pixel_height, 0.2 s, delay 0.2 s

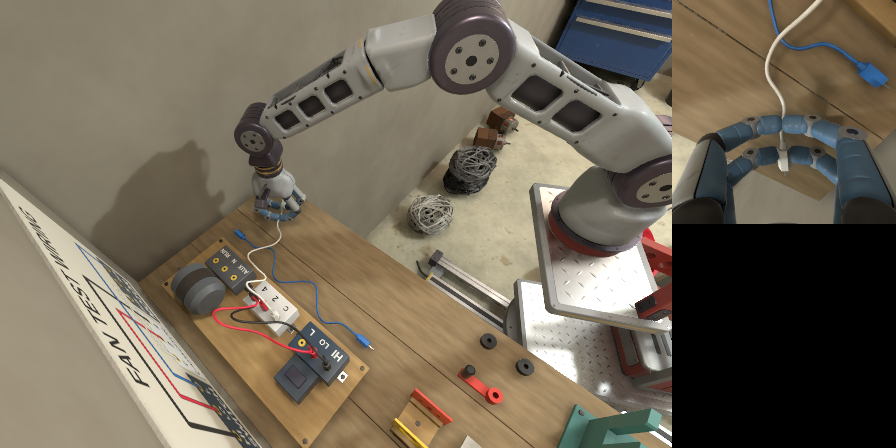R -168 634 505, 0 100 -4, -99 0 14, 0, tips 19 -8 130, 18 5 130, -18 12 129, -18 -13 129. Base. Camera 655, -4 80 60, 100 5 0

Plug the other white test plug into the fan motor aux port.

R278213048479501504501t500506497i500489493m500491495r500509496 B500500500
